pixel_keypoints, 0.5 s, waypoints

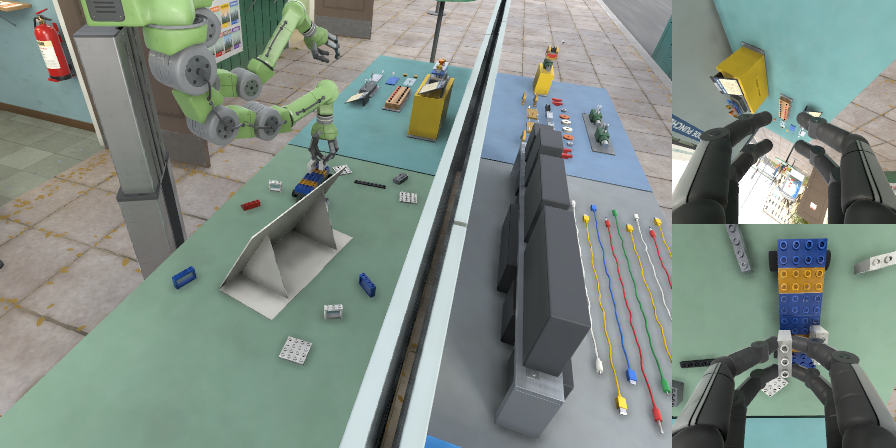R -47 -247 1570, -5 80 60, -94 -24 24, 8, tips 18 -11 146, 18 14 145, -18 13 145, -18 -11 145. L -19 -686 1680, 51 24 82, -86 17 48, 26, tips 19 21 146, 18 -21 146, -18 -21 147, -18 21 146. Base. Camera 880, 5 -79 -61

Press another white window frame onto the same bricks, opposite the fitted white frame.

R488365509488410510484408508t500531480i500457468m500458471r500542470 L478219500490248499498244502t500500500i500500500m500500500r500500500 B500500500
